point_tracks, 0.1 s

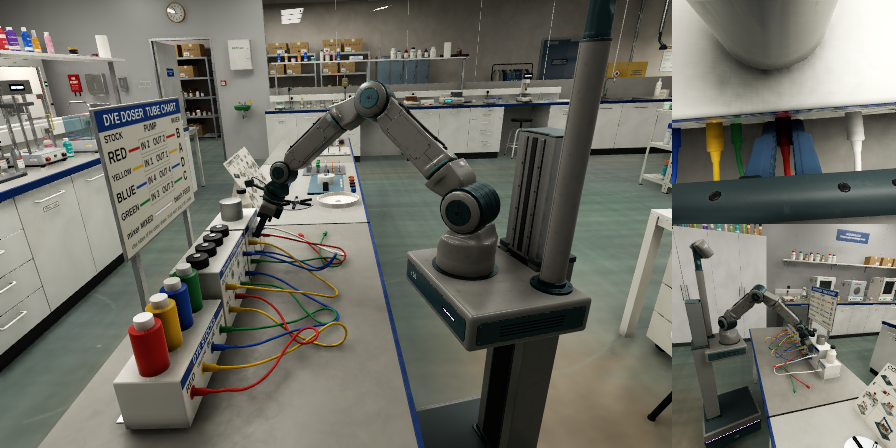R -257 28 1299, -43 84 32, -1 -36 93, 14. Base. Camera 599, -3 -94 -35
0: (270.5, 200.1, 1.260)
1: (255.9, 233.6, 1.283)
2: (257.7, 229.7, 1.314)
base: (0.000, 0.000, 0.000)

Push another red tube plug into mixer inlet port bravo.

0: (271.1, 199.8, 1.259)
1: (256.0, 234.1, 1.275)
2: (258.6, 228.6, 1.320)
